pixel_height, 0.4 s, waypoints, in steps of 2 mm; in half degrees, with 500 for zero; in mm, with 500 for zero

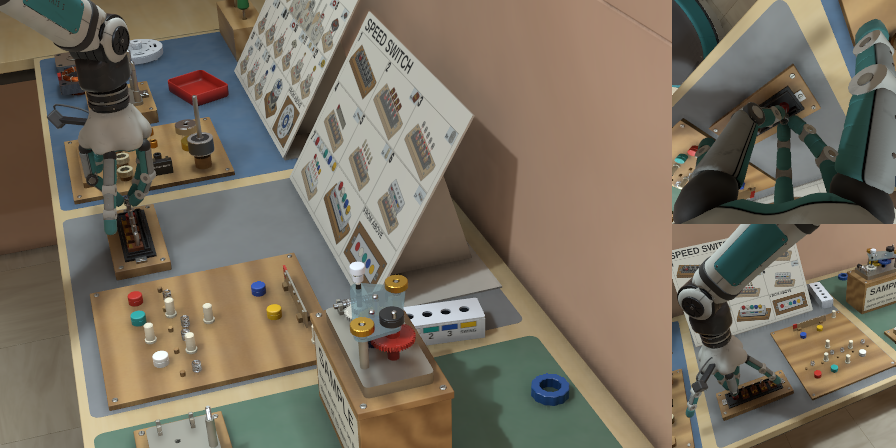R -368 782 1473, 0 100 0, 96 0 28, 9, tips 0 -11 147, 102 -33 138, 8 10 147, -8 10 147, -102 -33 138. Camera 1642, -3 50 87, 100 6 0

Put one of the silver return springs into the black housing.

R126197428500500500491t500503498i500500500m498497498r502497498l500500500
